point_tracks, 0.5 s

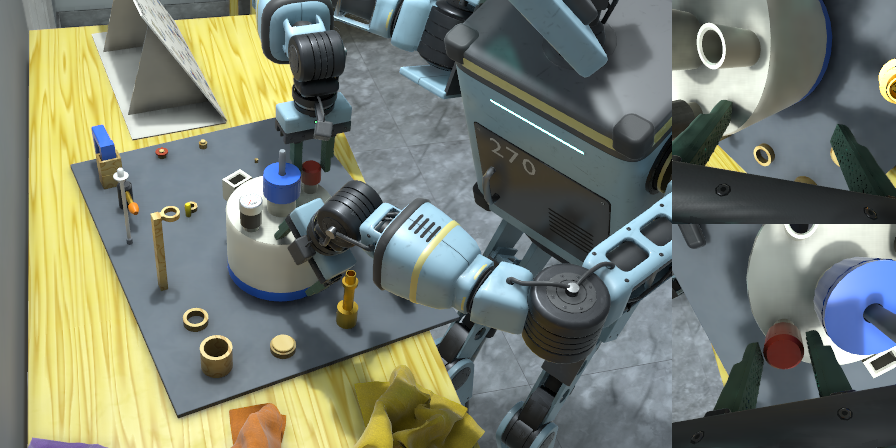R -41 -95 1450, -6 74 67, -92 22 -33, 40. L -59 58 1373, -38 34 86, 49 86 -13, 90. Base. Camera 1911, 6 -74 -67
0: (313.1, 104.3, 1.370)
1: (327.0, 161.5, 1.460)
2: (293.2, 168.8, 1.440)
10: (325.7, 234.6, 1.270)
11: (314.4, 290.9, 1.366)
12: (280.0, 229.6, 1.380)
base: (0.000, 0.000, 0.000)

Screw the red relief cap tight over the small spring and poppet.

0: (313.3, 104.4, 1.370)
1: (311.8, 154.1, 1.472)
2: (308.7, 176.6, 1.427)
10: (325.6, 234.6, 1.270)
11: (314.4, 291.0, 1.366)
12: (280.0, 229.8, 1.380)
